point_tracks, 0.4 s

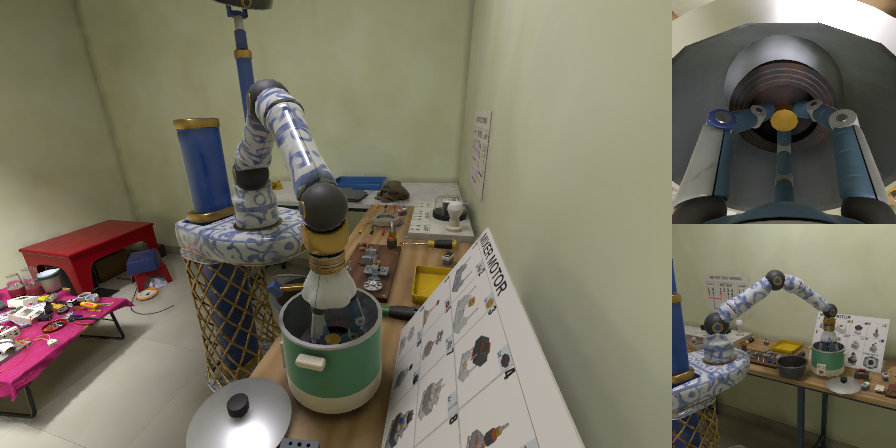R -7 210 544, 5 94 34, 43 -32 84, 25, tips 0 -20 146, 18 10 146, -18 11 146. Base. Camera 467, -5 -94 -33
0: (327.5, 280.7, 0.504)
1: (325.5, 347.0, 0.525)
2: (336.6, 330.8, 0.563)
3: (0.000, -0.020, 0.146)
4: (0.018, 0.010, 0.146)
5: (-0.018, 0.011, 0.146)
base: (0.000, 0.000, 0.000)

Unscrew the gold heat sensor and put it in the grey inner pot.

0: (327.6, 279.0, 0.503)
1: (330.9, 343.1, 0.529)
2: (332.2, 331.3, 0.558)
3: (0.000, -0.011, 0.142)
4: (0.006, 0.003, 0.140)
5: (-0.007, 0.004, 0.140)
